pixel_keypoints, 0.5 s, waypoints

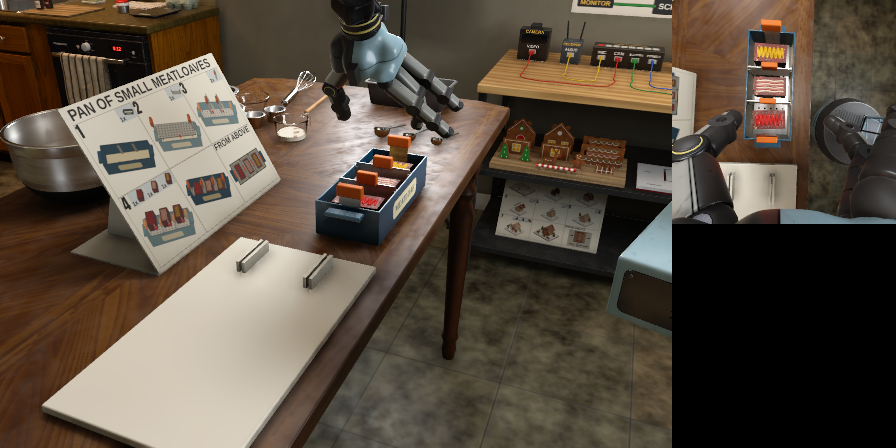R 74 -187 1081, 20 59 78, 91 18 -37, 109, tips 0 -68 176, 30 125 157, 0 65 178, -30 125 157. Camera 562, 0 -89 -46

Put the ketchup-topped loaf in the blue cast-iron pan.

done
